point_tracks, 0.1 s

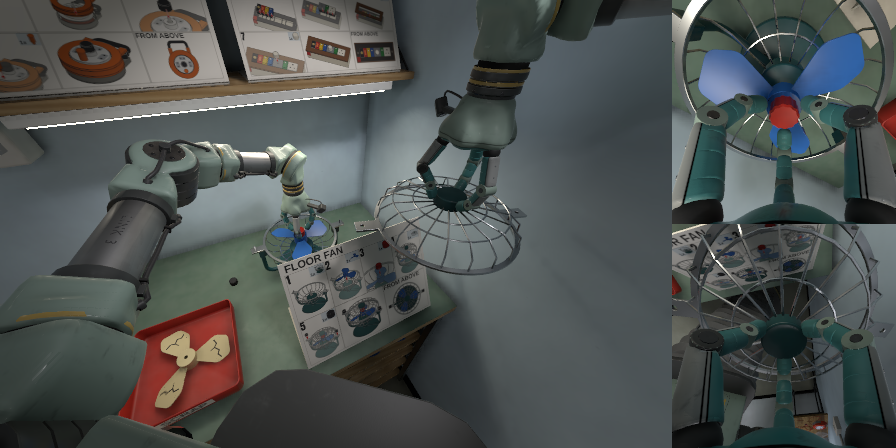R 196 -51 380, 1 76 65, 96 18 -22, 41, tips 0 -28 146, 25 14 145, -25 14 145. L -121 18 743, 0 75 66, 8 65 -75, 41, tips 0 29 146, 25 -15 147, -25 -14 147. Base. Head 13 41. Camera 1541, 0 -75 -66
0: (479.9, 117.8, 0.302)
1: (431.6, 190.3, 0.387)
2: (470.0, 195.7, 0.374)
3: (0.000, -0.028, 0.146)
4: (0.025, 0.014, 0.145)
5: (-0.025, 0.014, 0.145)
10: (294.0, 198.4, 0.664)
11: (298.1, 234.7, 0.720)
12: (298.8, 222.3, 0.766)
13: (0.000, 0.029, 0.146)
14: (0.025, -0.015, 0.147)
15: (-0.025, -0.014, 0.147)
base: (0.000, 0.000, 0.000)
head: (0.223, 0.711)

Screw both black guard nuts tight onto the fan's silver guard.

0: (480.2, 117.3, 0.301)
1: (436.3, 190.6, 0.385)
2: (465.3, 194.7, 0.375)
3: (-0.001, 0.001, 0.132)
4: (-0.007, -0.005, 0.124)
5: (0.011, -0.008, 0.119)
10: (292.0, 189.9, 0.638)
11: (296.6, 227.3, 0.699)
12: (297.4, 214.3, 0.743)
13: (0.000, 0.028, 0.147)
14: (0.025, -0.014, 0.147)
head: (0.221, 0.710)
